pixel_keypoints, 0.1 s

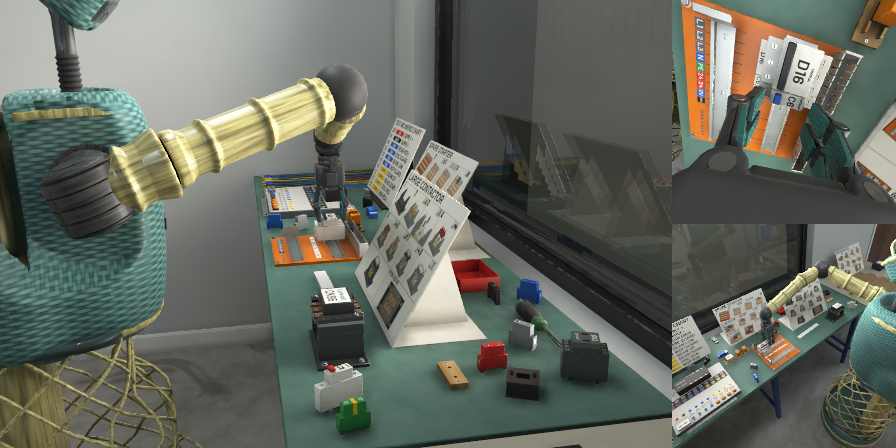R -15 -29 1835, 3 96 28, 99 -6 12, 58. Base. Camera 565, -3 -96 -27

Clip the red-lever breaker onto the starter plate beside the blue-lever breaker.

R492415493480478493507475493
